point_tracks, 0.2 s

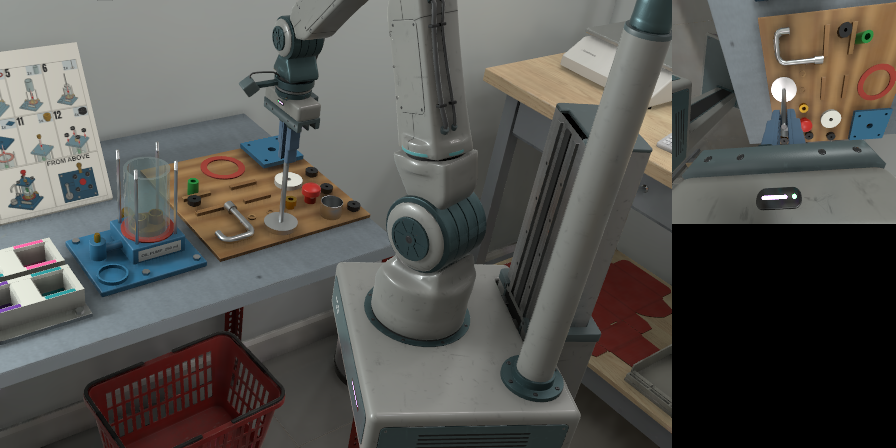R -88 -127 1509, -12 83 55, -57 -51 64, 10. Base. Camera 1750, 12 -83 -55
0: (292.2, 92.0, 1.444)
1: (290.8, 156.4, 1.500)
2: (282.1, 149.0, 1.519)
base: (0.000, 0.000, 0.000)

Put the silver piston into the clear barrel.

0: (293.3, 81.4, 1.433)
1: (291.4, 146.3, 1.490)
2: (283.4, 139.6, 1.507)
